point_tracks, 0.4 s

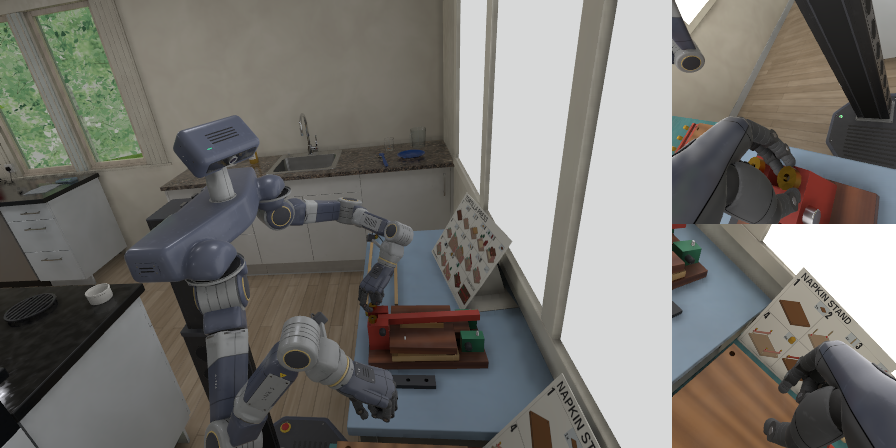R 78 361 723, 13 89 43, 99 -13 -2, 18, tips 15 24 125, 16 69 125, 7 44 74, -10 40 66, -22 39 59. L 117 250 1172, 13 89 44, 79 -36 50, 21, tips 14 -31 124, 24 -67 125, 6 -66 125, -9 -40 59, -22 -40 53. Base. Camera 887, -13 -89 -43
0: (369.9, 364.8, 0.671)
1: (365.7, 411.5, 0.723)
2: (385.1, 409.1, 0.722)
3: (0.015, 0.024, 0.125)
4: (0.016, 0.069, 0.125)
5: (0.007, 0.044, 0.074)
6: (-0.010, 0.040, 0.066)
7: (-0.022, 0.039, 0.059)
10: (368.9, 270.9, 1.120)
11: (377.2, 299.9, 1.183)
12: (367.5, 306.1, 1.162)
13: (0.014, -0.031, 0.124)
14: (0.024, -0.067, 0.125)
15: (0.006, -0.066, 0.125)
16: (-0.009, -0.040, 0.059)
17: (-0.022, -0.040, 0.053)
base: (0.000, 0.000, 0.000)

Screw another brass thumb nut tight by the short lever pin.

0: (369.6, 364.4, 0.671)
1: (365.5, 411.1, 0.723)
2: (384.9, 408.7, 0.723)
3: (0.015, 0.023, 0.125)
7: (-0.021, 0.039, 0.059)
10: (368.4, 270.6, 1.123)
11: (371.5, 299.0, 1.191)
12: (372.2, 306.5, 1.158)
13: (0.016, -0.034, 0.123)
16: (-0.010, -0.040, 0.059)
17: (-0.021, -0.040, 0.053)
